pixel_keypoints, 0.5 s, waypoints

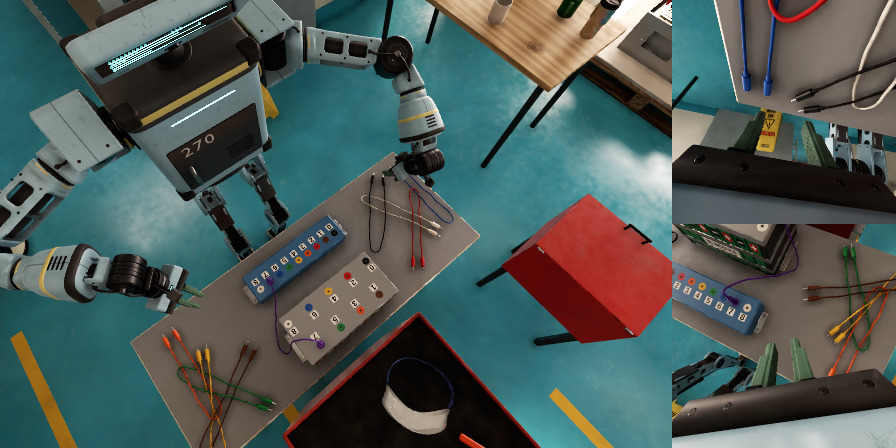R -372 202 952, 44 44 78, -22 90 -39, 19. L 198 -196 1256, -37 -6 93, -76 59 -27, 51. Base. Camera 1149, 2 -39 -92

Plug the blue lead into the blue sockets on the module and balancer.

R324591500 L579412525553422521566405520 B500500500
